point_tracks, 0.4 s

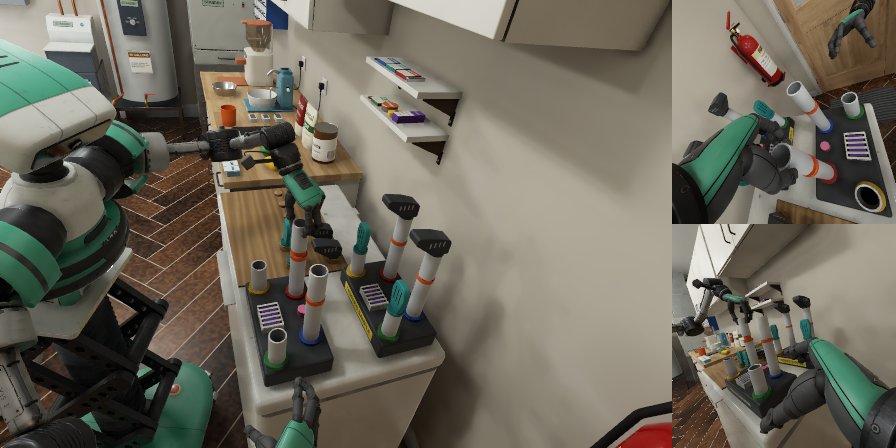R -109 331 676, -39 -18 90, 76 -61 21, 96, tips 15 -12 123, 21 106 124, 4 106 125, -13 107 122, -28 104 102. L -86 8 911, -12 79 60, -75 -46 46, 33, tips 15 -22 124, 24 -69 125, 6 -70 125, -10 -43 56, -22 -42 51. Base. Camera 857, 12 -79 -60
0: (294.0, 455.3, 0.568)
1: (248.7, 429.7, 0.664)
2: (300.0, 383.9, 0.689)
3: (0.015, -0.012, 0.123)
4: (0.021, 0.106, 0.124)
5: (0.004, 0.106, 0.125)
6: (-0.013, 0.107, 0.122)
7: (-0.028, 0.104, 0.102)
10: (302.7, 184.3, 0.839)
11: (291.8, 221.3, 0.924)
12: (307.3, 231.5, 0.899)
13: (0.015, -0.022, 0.124)
14: (0.024, -0.069, 0.125)
15: (0.006, -0.070, 0.125)
16: (-0.010, -0.043, 0.056)
17: (-0.022, -0.042, 0.051)
base: (0.000, 0.000, 0.000)

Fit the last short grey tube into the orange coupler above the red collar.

0: (294.0, 455.2, 0.568)
1: (248.6, 429.6, 0.664)
2: (299.9, 383.8, 0.689)
10: (302.5, 188.4, 0.845)
11: (293.9, 226.2, 0.926)
12: (305.0, 233.6, 0.908)
13: (0.016, -0.040, 0.120)
14: (0.023, -0.061, 0.123)
15: (0.006, -0.060, 0.122)
16: (-0.011, -0.043, 0.056)
17: (-0.021, -0.041, 0.051)
